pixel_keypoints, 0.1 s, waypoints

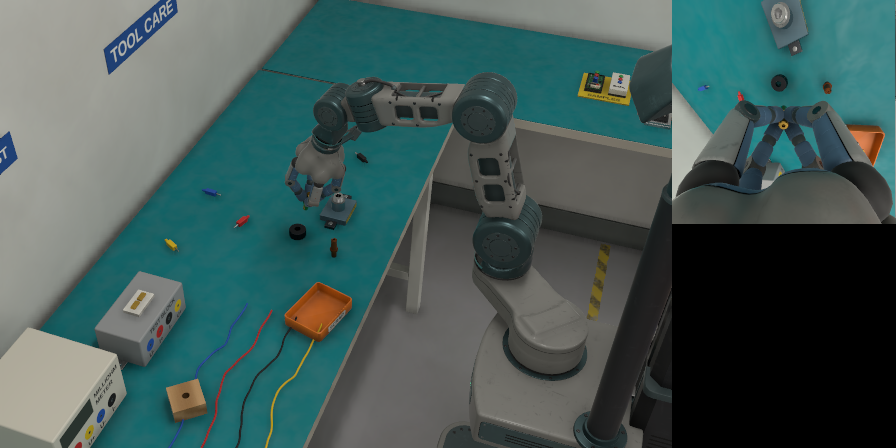R -56 -61 1790, -22 61 76, 2 78 -62, 6, tips 0 -13 157, 12 0 157, 0 13 157, -14 0 157. Camera 1275, 0 -76 -65

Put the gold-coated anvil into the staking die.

R496359547493419540491427542t500516490i474499484m500477485r525499484
